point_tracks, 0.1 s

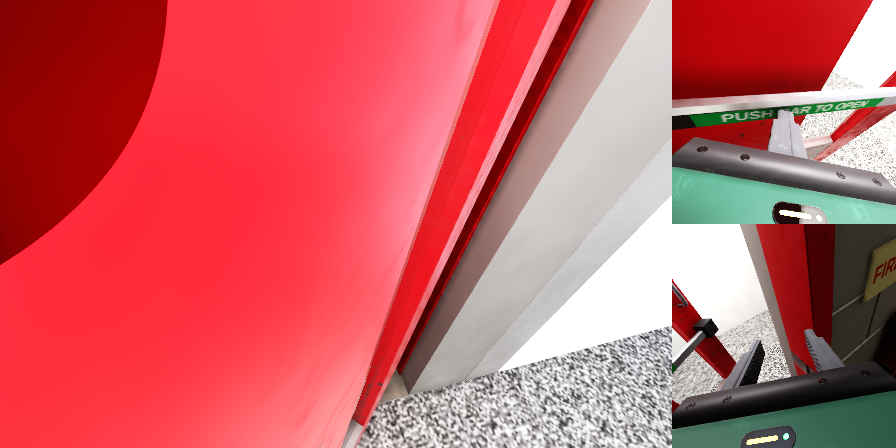R -409 -121 750, -27 88 -39, -96 -23 13, 60. L 63 184 802, 44 89 -7, -81 37 -46, 0. Base. Camera 1691, 8 -71 -70
0: (171.3, 124.2, 0.797)
1: (162.9, 170.9, 0.745)
2: (129.9, 163.0, 0.755)
10: (339.2, 256.0, 0.811)
11: (358.9, 304.6, 0.797)
12: (365.6, 300.5, 0.807)
base: (0.000, 0.000, 0.000)

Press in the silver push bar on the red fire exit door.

0: (173.0, 124.0, 0.797)
1: (164.6, 170.7, 0.745)
2: (131.6, 162.7, 0.755)
10: (359.5, 263.0, 0.811)
11: (384.5, 309.7, 0.795)
12: (390.3, 305.0, 0.805)
